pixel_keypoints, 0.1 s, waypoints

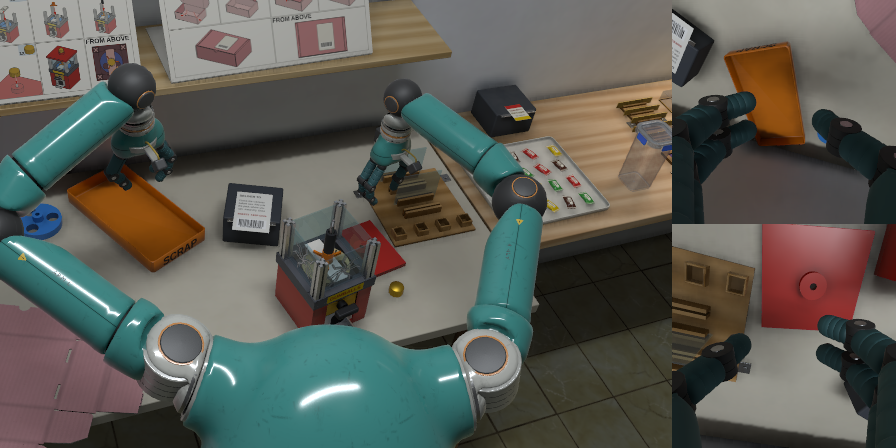R 96 -70 1724, -12 70 70, -77 37 -51, 47, tips 0 -33 145, 12 32 147, -12 32 147. L -342 -84 1473, -13 54 83, -83 41 -39, 40, tips 0 29 145, 12 -28 146, -12 -28 146. Base. Camera 1318, 12 -70 -70

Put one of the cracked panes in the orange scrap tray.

R554381499556440498534455500t500500500i500500500m500500500 L353355509340433507372412508t500500500i500499500m500499500 B500500500
